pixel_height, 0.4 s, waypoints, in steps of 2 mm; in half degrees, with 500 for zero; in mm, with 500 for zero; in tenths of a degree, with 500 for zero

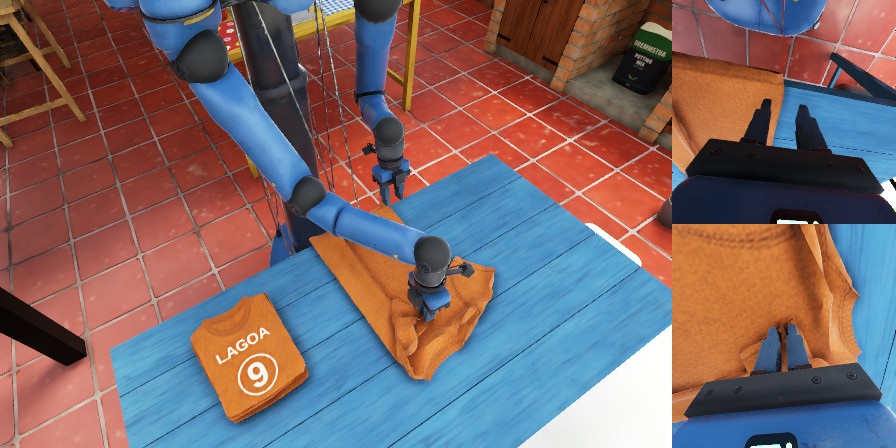R 157 868 398, 6 99 -9, 43 -10 -90, 14. L 105 843 749, 7 99 -12, 86 0 51, 36. Base. Camera 1676, -6 79 61, 100 7 0

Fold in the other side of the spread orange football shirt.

R426310405498498499501 B500500500
